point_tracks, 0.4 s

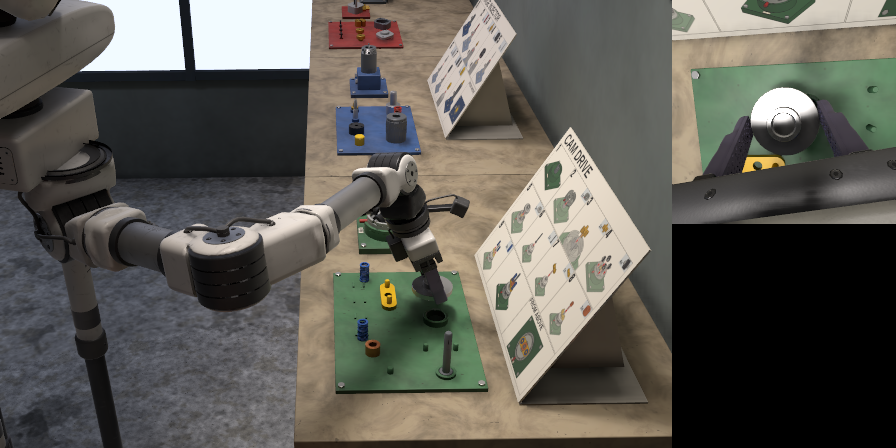R 162 98 1439, 34 78 52, 19 48 -85, 67. Base. Camera 1734, -1 -87 -49
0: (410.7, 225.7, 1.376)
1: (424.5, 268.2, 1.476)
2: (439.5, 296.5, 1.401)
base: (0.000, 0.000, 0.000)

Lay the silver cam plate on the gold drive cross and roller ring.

0: (394.1, 188.5, 1.456)
1: (413.8, 234.2, 1.547)
2: (417.5, 257.7, 1.477)
